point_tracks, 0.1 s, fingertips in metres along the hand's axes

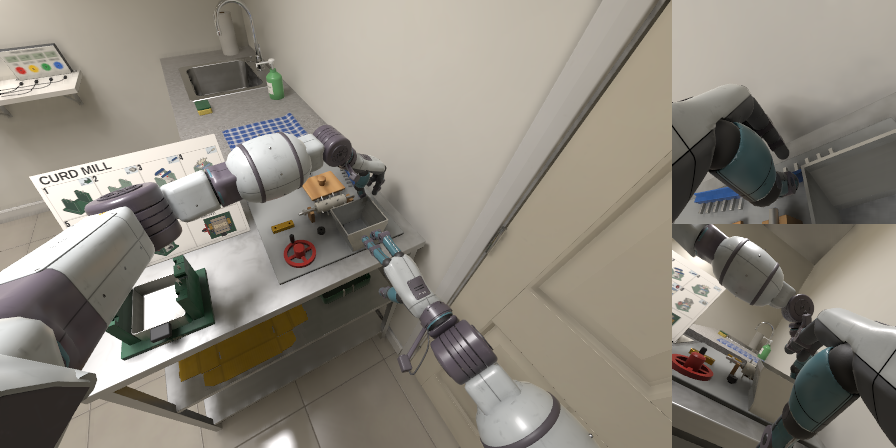R 100 103 664, -33 -9 94, -27 -94 -19, 119, tips 21 -13 152, 30 129 154, 6 129 155. L 109 -101 888, 7 63 78, -82 47 -31, 9, tips 21 -37 153, 23 -79 155, 9 -54 93. Base. Camera 1546, 0 -66 -75
0: (404.4, 279.3, 0.551)
1: (382.9, 290.7, 0.677)
2: (369.1, 238.6, 0.650)
3 thumb: (0.021, -0.013, 0.152)
4 index: (0.030, 0.129, 0.154)
5 middle: (0.006, 0.129, 0.155)
10: (369.6, 162.5, 0.795)
11: (364.8, 193.9, 0.883)
12: (371.8, 190.0, 0.893)
13 thumb: (0.021, -0.037, 0.153)
14 index: (0.023, -0.079, 0.155)
15 middle: (0.009, -0.054, 0.093)
base: (0.000, 0.000, 0.000)

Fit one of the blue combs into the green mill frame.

0: (404.4, 279.3, 0.551)
1: (383.0, 290.7, 0.677)
2: (369.2, 238.6, 0.650)
10: (369.3, 164.5, 0.800)
11: (364.6, 195.5, 0.889)
12: (371.7, 191.5, 0.898)
13 thumb: (0.021, -0.036, 0.153)
